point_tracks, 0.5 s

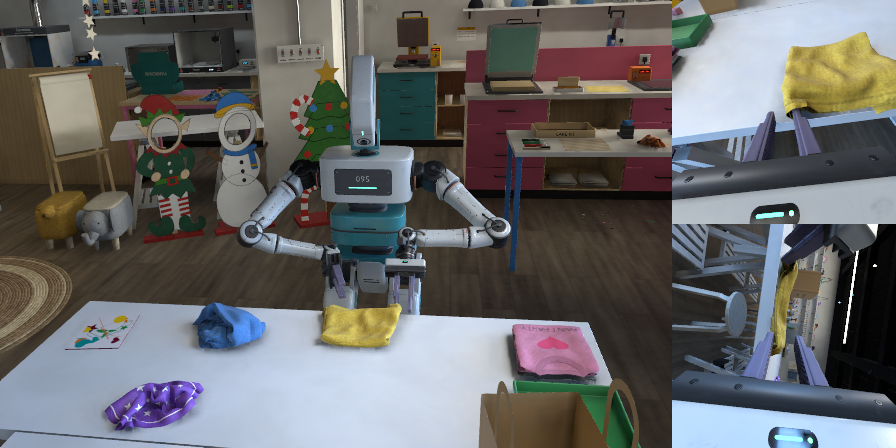R 18 215 2053, 17 40 -90, -5 -91 -41, 36. L 210 262 1950, -11 83 -55, -99 -2 17, 30. Base. Camera 1725, -4 -93 -35
0: (334.5, 271.0, 2.161)
1: (341.0, 295.4, 2.064)
2: (340.1, 280.7, 2.041)
10: (403.8, 273.1, 2.016)
11: (393.9, 306.3, 1.955)
12: (410.0, 306.9, 1.946)
base: (0.000, 0.000, 0.000)

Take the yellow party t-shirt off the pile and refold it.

10: (402.9, 273.0, 2.011)
11: (395.6, 306.3, 1.948)
12: (406.5, 306.7, 1.942)
